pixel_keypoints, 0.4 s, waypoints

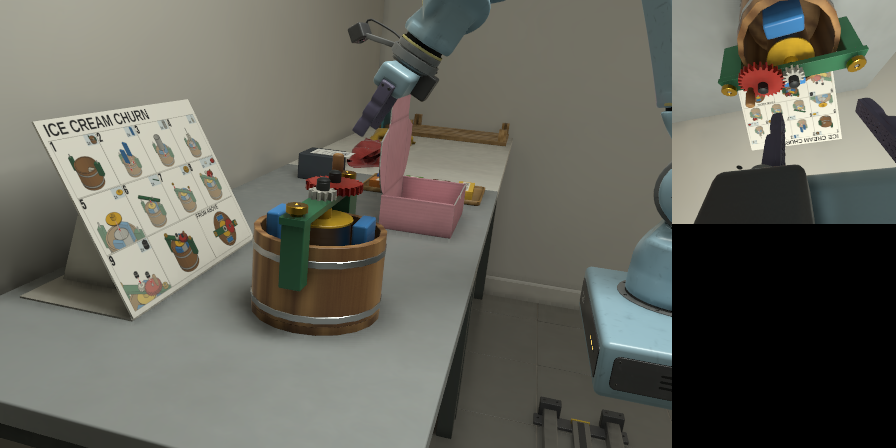R 56 -148 914, -51 77 37, -29 25 -92, 71. Base. Camera 407, 7 -96 -28

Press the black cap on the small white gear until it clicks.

R599223496557330497544339497 B500500500
